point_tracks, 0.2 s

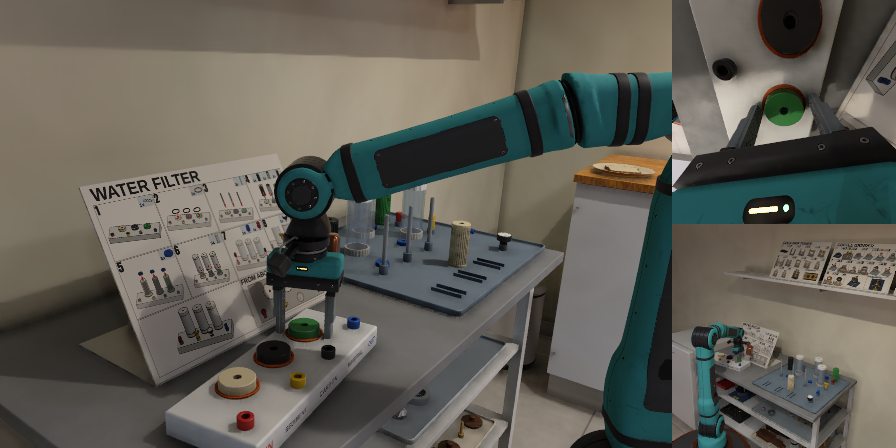R -50 161 909, -4 96 29, -98 -8 16, 66. Camera 461, 4 -96 -28
0: (304.9, 253.6, 0.875)
1: (330.2, 328.8, 0.902)
2: (276.8, 322.6, 0.916)

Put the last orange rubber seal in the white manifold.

0: (304.9, 253.7, 0.875)
1: (332.2, 329.1, 0.902)
2: (275.0, 322.5, 0.917)
